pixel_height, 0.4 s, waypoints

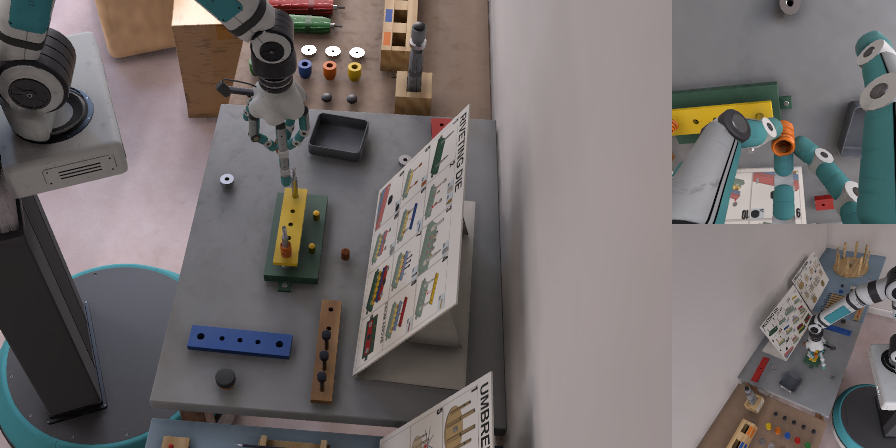R -107 1189 1133, 0 100 1, 90 -1 43, 14, tips 0 -16 146, 90 -30 145, 9 12 146, -9 12 146, -92 -30 144. Base. Camera 1346, 0 79 62, 100 0 0

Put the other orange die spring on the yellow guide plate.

R291154164499501501486t500513492i500500500m494490494r507491493l503501501 B500500500
